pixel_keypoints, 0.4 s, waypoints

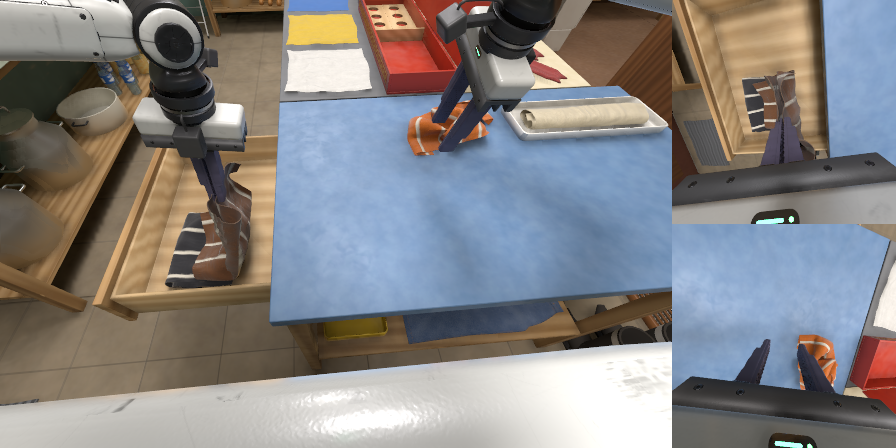R 191 -165 489, -6 33 94, -8 -94 33, 51. L -213 -56 496, -14 56 81, 99 1 16, 3. Base. Head -5 56. Camera 1249, 0 -56 -83

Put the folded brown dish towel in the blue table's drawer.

R644274500 L401396575415467560406468562 B500500500
